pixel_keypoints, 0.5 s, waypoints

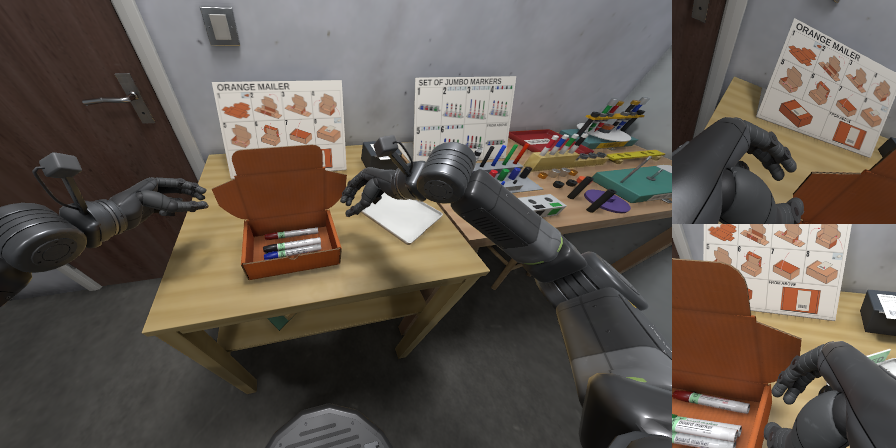R 29 -42 513, -60 59 53, -10 -72 69, 25, tips 15 27 124, 23 66 125, 7 67 125, -10 40 66, -21 39 59. L -290 -53 476, 75 3 66, 50 63 -60, 25, tips 14 -27 124, 24 -67 126, 6 -67 125, -10 -41 66, -21 -39 60. Base. Head -12 36. Camera 1269, 3 -70 -71

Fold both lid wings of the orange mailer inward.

R578409600528445550528430548i500500500m500499500r500500498l500500500 L286450502365469506362454497t500501500i500500500m500501500r500500499l501500499 B500501500 E500500
